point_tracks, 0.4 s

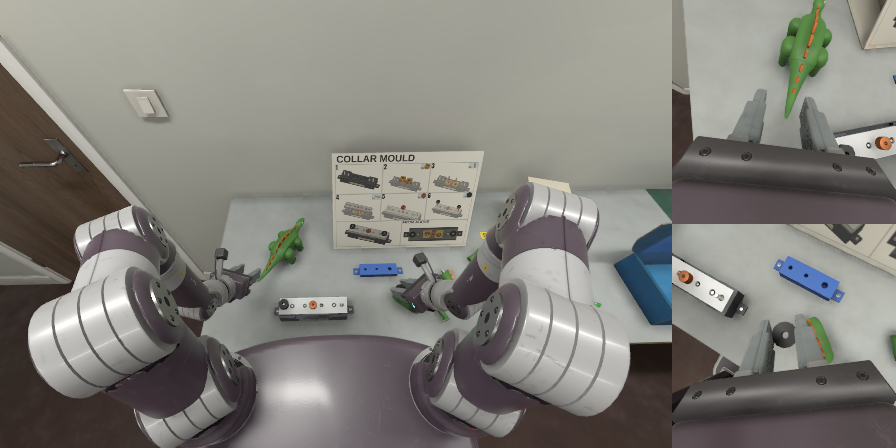R 177 176 801, -38 10 92, 76 -53 37, 27. L -253 139 853, 21 -15 97, 96 23 -17, 42. Base. Camera 915, 0 -57 -82
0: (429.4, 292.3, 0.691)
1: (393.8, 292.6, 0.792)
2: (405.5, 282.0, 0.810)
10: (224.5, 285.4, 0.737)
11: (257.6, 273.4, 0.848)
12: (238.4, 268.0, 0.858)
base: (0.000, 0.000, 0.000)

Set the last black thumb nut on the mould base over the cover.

0: (392.1, 288.0, 0.698)
1: (361.1, 292.3, 0.793)
2: (364.6, 286.4, 0.803)
10: (224.4, 285.5, 0.737)
11: (257.6, 273.4, 0.848)
12: (238.3, 268.0, 0.858)
